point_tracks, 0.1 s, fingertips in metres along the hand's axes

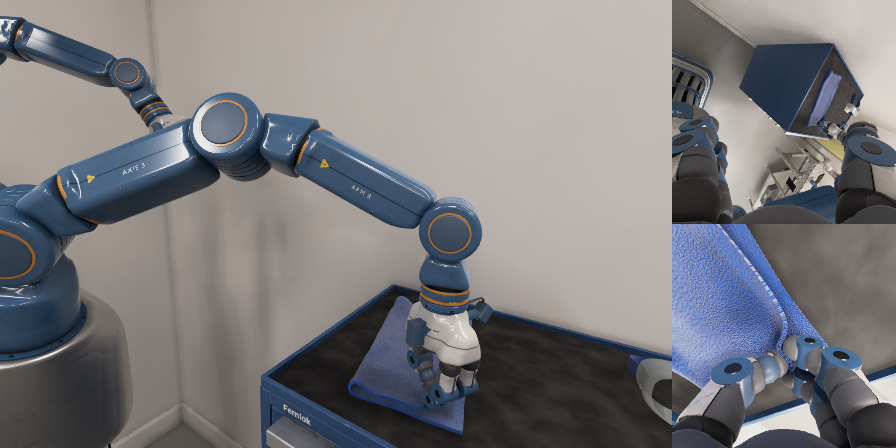R 134 216 462, -2 98 21, 41 20 -89, 0, tips 0 -8 111, 16 9 114, -16 9 114. L -316 -125 747, 54 84 7, 84 -54 -9, 115, tips 0 72 116, 15 -71 117, -15 -71 117. Camera 1305, 2 -98 -21
0: (441.8, 300.1, 0.436)
1: (428.9, 378.1, 0.471)
2: (438.9, 387.3, 0.453)
3 thumb: (0.000, -0.008, 0.111)
4 index: (0.016, 0.009, 0.114)
5 middle: (-0.016, 0.009, 0.114)
10: (158.5, 118.8, 0.739)
11: (215.2, 148.7, 0.741)
12: (165.7, 182.7, 0.752)
13 thumb: (0.000, 0.072, 0.116)
14 index: (0.015, -0.071, 0.117)
15 middle: (-0.015, -0.071, 0.117)

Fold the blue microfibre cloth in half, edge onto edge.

0: (443.4, 301.4, 0.433)
1: (430.4, 379.7, 0.468)
2: (440.4, 388.9, 0.450)
3 thumb: (0.000, -0.004, 0.108)
4 index: (0.015, 0.005, 0.111)
5 middle: (-0.015, 0.005, 0.111)
10: (158.6, 118.8, 0.739)
11: (215.3, 148.7, 0.741)
12: (165.8, 182.8, 0.752)
